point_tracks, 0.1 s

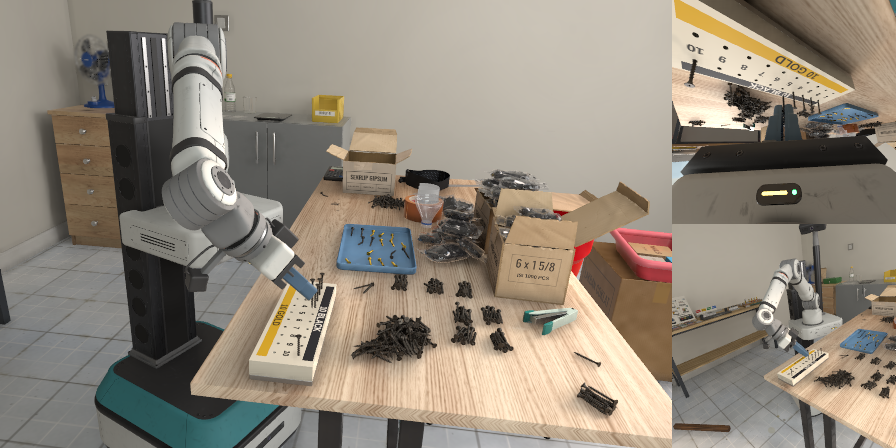R -46 96 738, 54 59 60, -54 -30 79, 2. Base. Camera 412, 4 -94 -33
0: (253.1, 241.8, 0.666)
1: (308.3, 290.6, 0.729)
2: (300.8, 284.6, 0.746)
base: (0.000, 0.000, 0.000)

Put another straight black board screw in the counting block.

0: (253.3, 245.1, 0.667)
1: (307.9, 293.1, 0.731)
2: (301.2, 287.5, 0.747)
